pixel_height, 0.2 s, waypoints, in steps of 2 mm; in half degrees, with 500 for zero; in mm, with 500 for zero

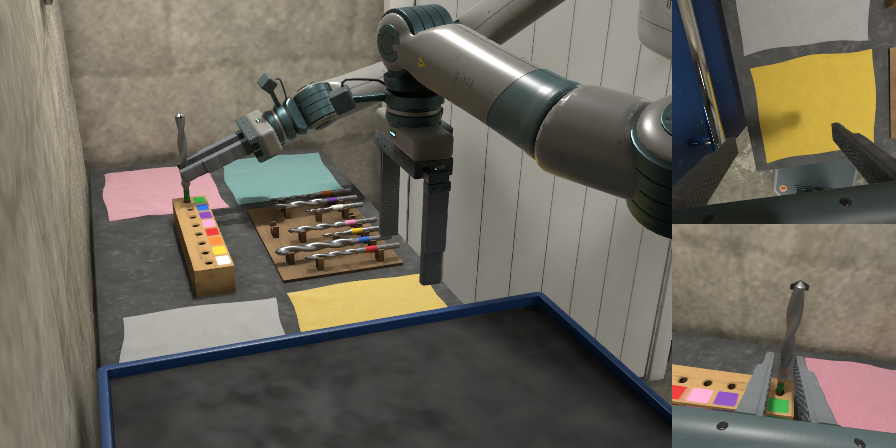R -267 473 1283, -89 37 -27, -29 0 96, 27. L 87 423 862, 0 100 0, -29 0 96, 128. Camera 1378, 0 41 91, 100 1 0

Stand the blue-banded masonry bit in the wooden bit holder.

R185169452500500499500 L408248477
